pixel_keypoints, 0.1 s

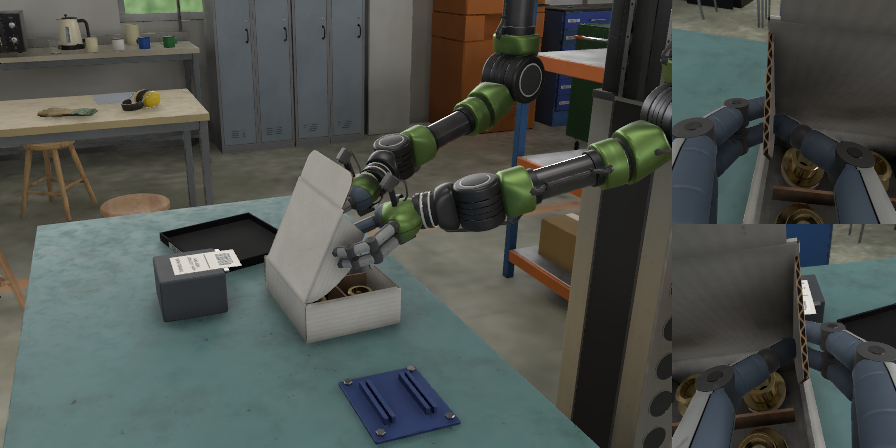R -61 -11 1223, -89 42 -19, -34 -33 88, 0, tips 0 3 140, 12 17 146, -12 18 145. L 5 44 1077, -85 45 -27, -44 -32 84, 0, tips 0 -2 140, 12 -17 146, -12 -16 145. Base. Camera 562, -1 -93 -36

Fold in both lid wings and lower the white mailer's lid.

R532471512474503507471498507t500514490i500475490m500486495 L573513516507547511512554511t500485490i500524489m500515494 B500500500
